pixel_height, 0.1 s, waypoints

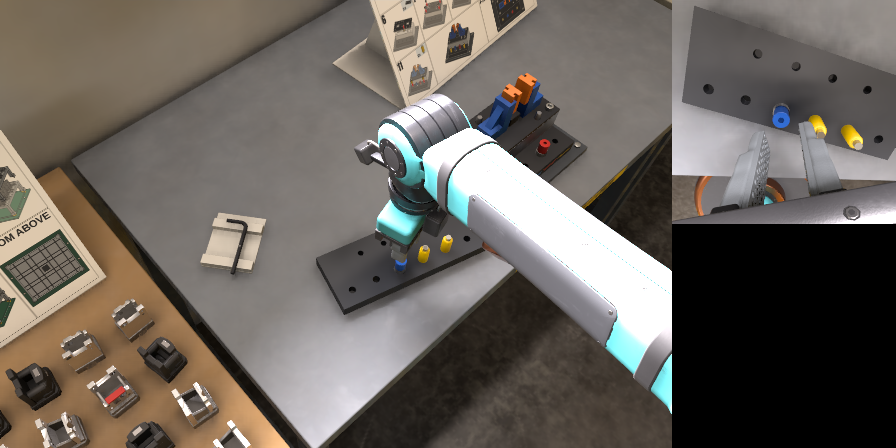R 101 733 439, 1 100 1, 54 -1 84, 26. Camera 823, 0 84 54, 100 0 0

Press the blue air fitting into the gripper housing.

R403246083500500501500
